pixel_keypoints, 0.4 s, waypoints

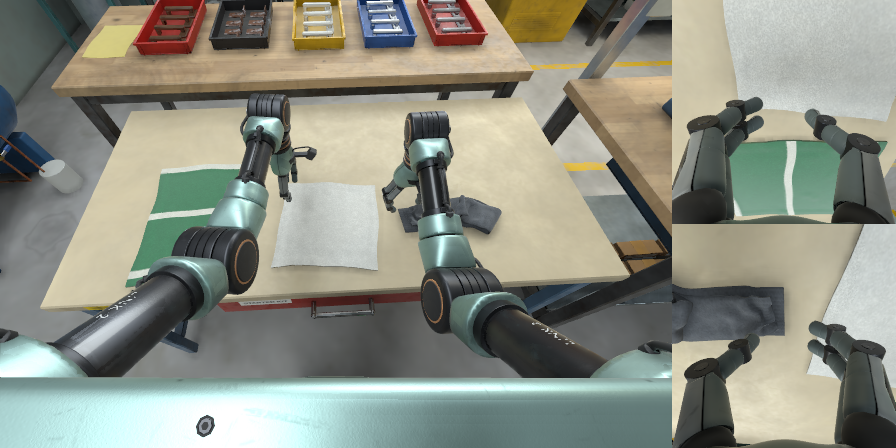R 179 -57 775, 3 52 85, -98 18 -7, 54, tips 0 -36 146, 12 35 147, -12 35 147. L -124 -98 796, 3 53 85, 0 85 -53, 46, tips 0 32 145, 12 -31 147, -12 -31 147. Base. Head 0 58. Camera 1509, 0 -53 -85

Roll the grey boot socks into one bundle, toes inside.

R579449568585485560556494559t500500500i500500500m500500500 L444395500452461497454428502t500500500i500500500m500500500 B500500500
